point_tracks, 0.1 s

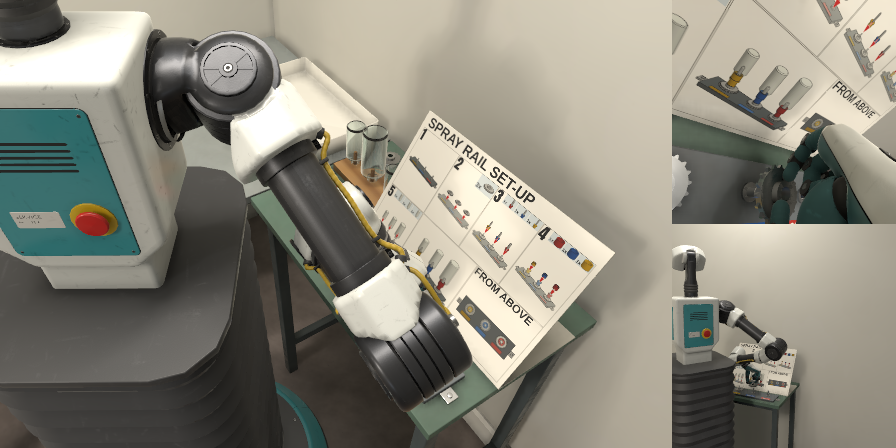R 108 138 949, -6 85 52, 99 -1 12, 10, tips 17 28 106, 18 63 108, 6 44 66, -10 42 59, -22 41 54. Base. Camera 1631, 0 -69 -72
0: (404.1, 244.1, 0.887)
1: (387.3, 300.7, 0.947)
2: (403.9, 300.3, 0.950)
3: (0.017, 0.028, 0.106)
4: (0.018, 0.063, 0.108)
5: (0.006, 0.044, 0.066)
6: (-0.010, 0.042, 0.059)
7: (-0.022, 0.041, 0.054)
base: (0.000, 0.000, 0.000)

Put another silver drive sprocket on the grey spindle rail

0: (403.7, 248.5, 0.896)
1: (387.6, 304.2, 0.956)
2: (402.8, 303.9, 0.960)
3: (0.016, 0.029, 0.105)
4: (0.019, 0.060, 0.107)
6: (-0.010, 0.043, 0.058)
7: (-0.021, 0.041, 0.054)
